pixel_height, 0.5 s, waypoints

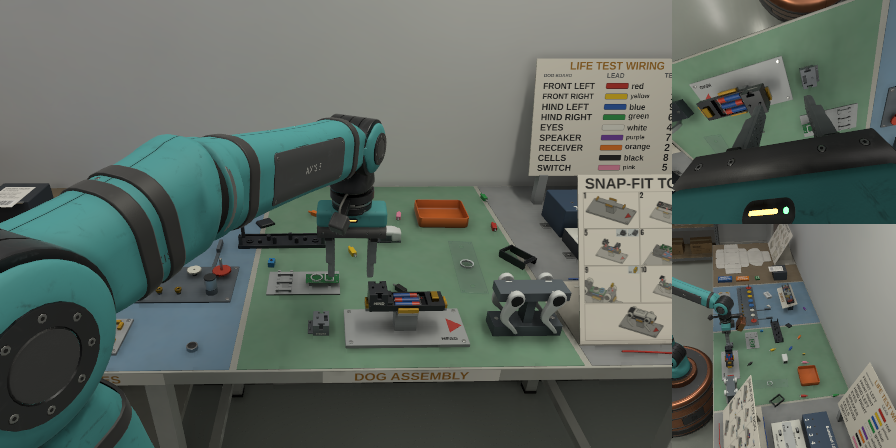R 28 481 712, 0 100 0, -100 0 2, 55. Camera 616, 0 48 87, 100 0 0

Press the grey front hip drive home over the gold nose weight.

R340268132500413500500
